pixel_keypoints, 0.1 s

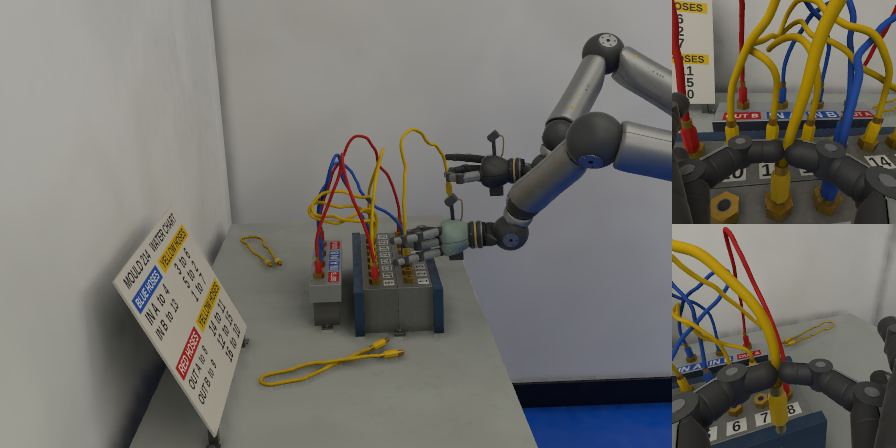R 261 -119 1912, -95 2 31, 29 -30 91, 0, tips 0 -14 130, 23 77 146, 0 3 132, -23 78 145. L 142 34 1758, -98 7 20, 17 -30 94, 0, tips 0 9 128, 23 -77 145, 0 -7 129, -23 -84 143. Base. Camera 726, -5 -95 -30

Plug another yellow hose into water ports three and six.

R659420500608425498609421502t500511494i500500500m500484489r500500500 L619518501564522501563527501t500484488i500499500m500524482r500496497 B500500500
